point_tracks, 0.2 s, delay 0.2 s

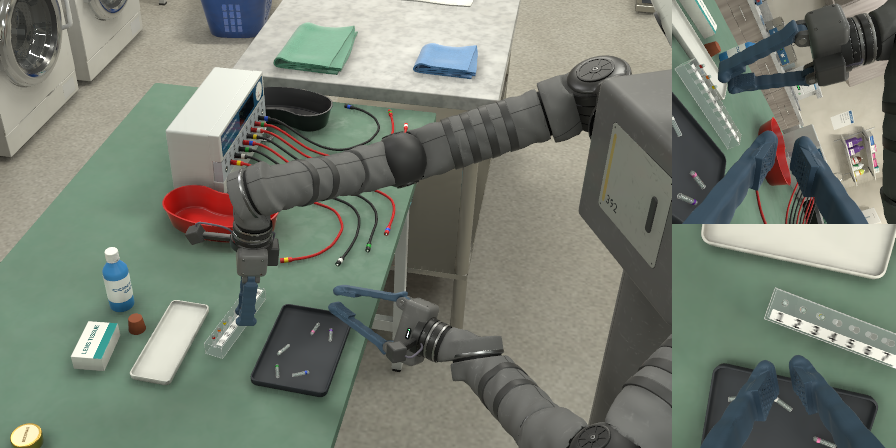R -154 154 1548, -11 82 56, -12 -58 81, 11. L 9 126 1492, -83 -32 46, 27 -95 -17, 13. Camera 1130, -2 -80 -60
0: (249.3, 257.1, 1.480)
1: (245.5, 318.8, 1.535)
2: (244.7, 306.9, 1.560)
10: (403.0, 326.1, 1.437)
11: (343.0, 289.7, 1.489)
12: (337.5, 308.3, 1.495)

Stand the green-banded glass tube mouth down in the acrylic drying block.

0: (260.7, 276.5, 1.463)
1: (258.3, 335.1, 1.526)
2: (272.0, 326.0, 1.543)
10: (403.4, 326.7, 1.437)
11: (343.2, 290.2, 1.489)
12: (337.9, 308.8, 1.495)
